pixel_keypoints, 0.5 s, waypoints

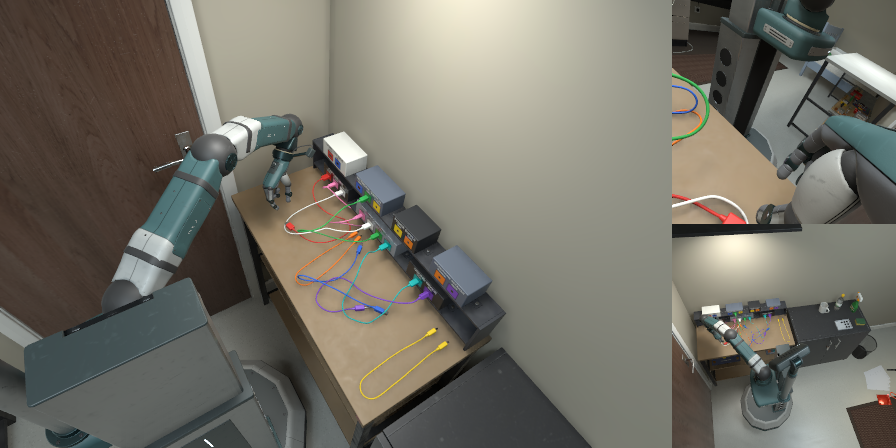R -172 -68 1182, 17 77 61, -69 54 -48, 19, tips 15 23 124, 15 70 125, 7 44 74. Base. Camera 977, 3 -65 -76

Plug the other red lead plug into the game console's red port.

R438429523452470521443479522t500500500i500500500 B500500500
